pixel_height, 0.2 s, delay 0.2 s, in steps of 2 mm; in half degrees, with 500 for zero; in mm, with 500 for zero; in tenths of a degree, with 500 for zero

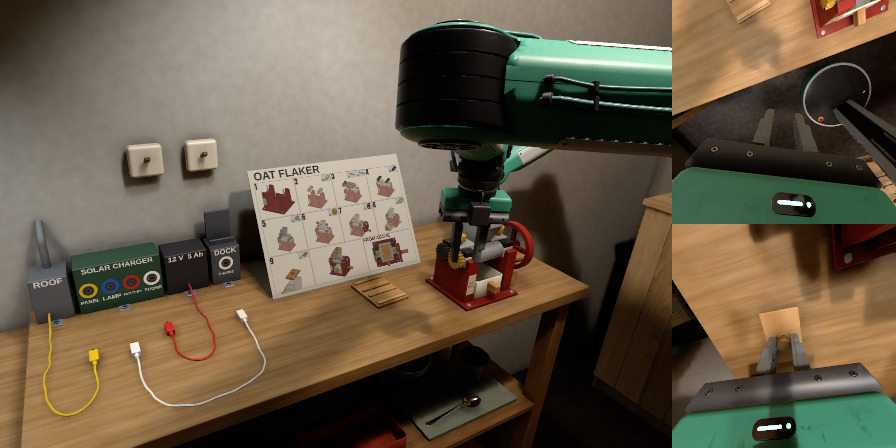R 426 566 1210, 0 100 -1, -92 -1 -40, 20. L 249 386 766, -1 100 1, 100 1 -3, 29. Base. Camera 1447, 1 40 92, 100 -3 0

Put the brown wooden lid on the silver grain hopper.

R483210489500500500494 L464254530 B500500500
